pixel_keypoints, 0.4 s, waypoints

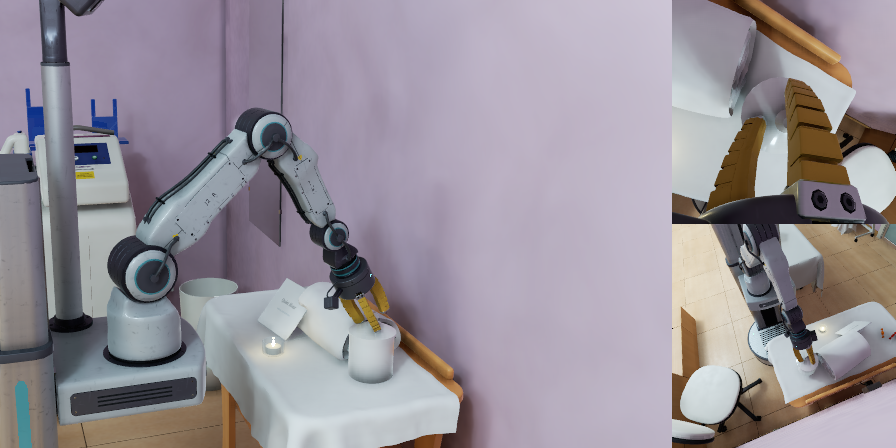R 83 210 1858, 40 78 48, 86 -14 -48, 46. Camera 1584, 3 -97 -26

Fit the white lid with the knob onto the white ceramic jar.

R510557491511623497554616486
